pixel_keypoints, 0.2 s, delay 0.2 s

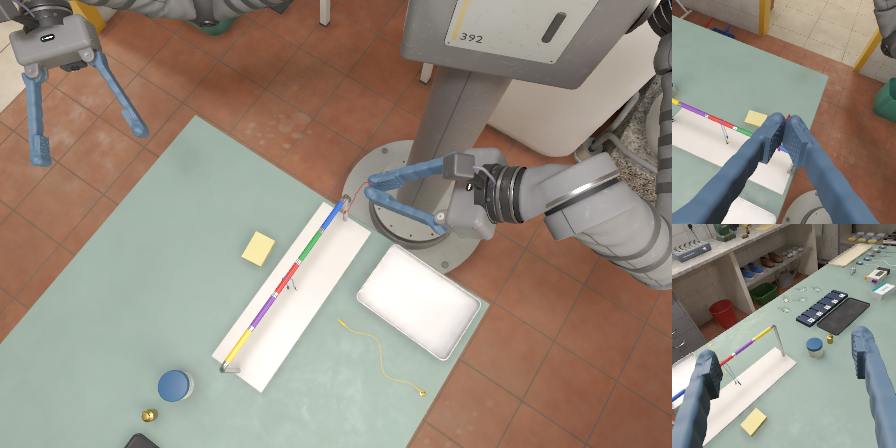R -336 -110 680, 29 95 6, -96 29 -4, 124. L 56 -46 662, -77 -7 63, 31 -91 27, 0. Camera 988, 0 -29 -96

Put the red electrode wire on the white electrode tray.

R227251500 L656488617577487600576506600
